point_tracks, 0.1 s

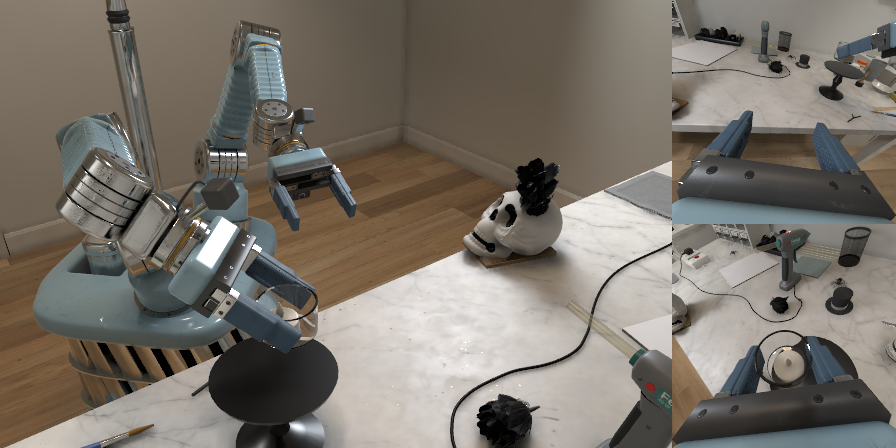R -45 95 645, 82 55 17, -15 48 -86, 65. L -21 -17 951, 40 70 -59, -91 23 -35, 84. Camera 547, -3 -88 -48
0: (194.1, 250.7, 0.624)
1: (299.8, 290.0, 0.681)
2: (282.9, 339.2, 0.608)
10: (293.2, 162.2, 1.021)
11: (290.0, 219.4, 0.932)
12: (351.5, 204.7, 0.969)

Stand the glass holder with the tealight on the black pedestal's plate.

0: (181.3, 270.0, 0.611)
1: (290.6, 311.7, 0.662)
2: (270.0, 361.4, 0.594)
10: (293.2, 162.2, 1.021)
11: (290.0, 219.5, 0.932)
12: (351.6, 204.7, 0.969)
